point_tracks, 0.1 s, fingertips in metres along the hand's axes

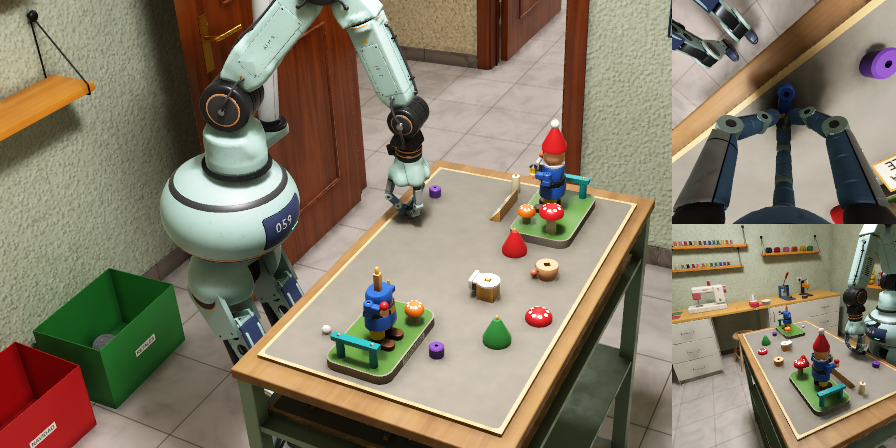R 170 -35 2138, 6 78 62, 99 2 -12, 10, tips 0 -14 146, 12 7 146, -10 5 146. Base. Camera 1126, -9 -85 -52
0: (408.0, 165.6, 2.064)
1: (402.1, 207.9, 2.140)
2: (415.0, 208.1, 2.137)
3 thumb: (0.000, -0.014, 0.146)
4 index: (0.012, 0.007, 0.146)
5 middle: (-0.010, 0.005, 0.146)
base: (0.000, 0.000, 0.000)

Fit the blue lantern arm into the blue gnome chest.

0: (407.8, 159.7, 2.048)
1: (403.9, 202.6, 2.124)
2: (412.7, 202.7, 2.122)
3 thumb: (0.000, -0.008, 0.143)
4 index: (0.004, 0.002, 0.142)
5 middle: (-0.002, 0.001, 0.142)
